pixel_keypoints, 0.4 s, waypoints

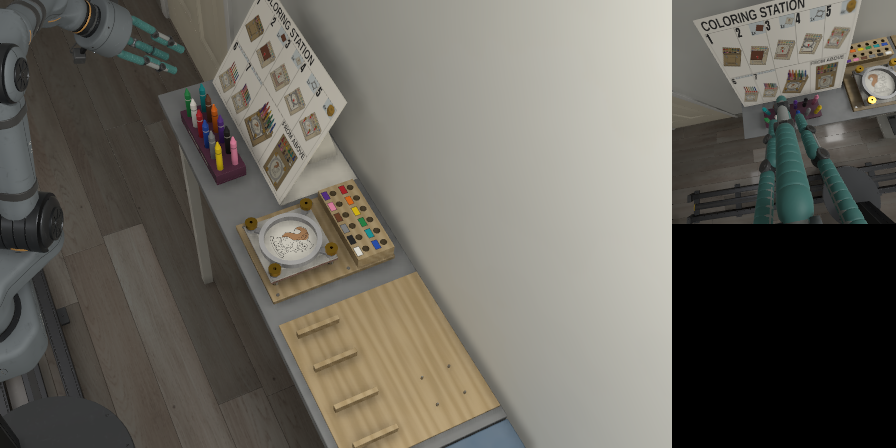R -339 -340 1667, 59 17 79, 73 30 -61, 36. Base. Camera 2295, 4 -59 -81

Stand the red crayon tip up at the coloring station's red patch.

R296274548332297545349305546
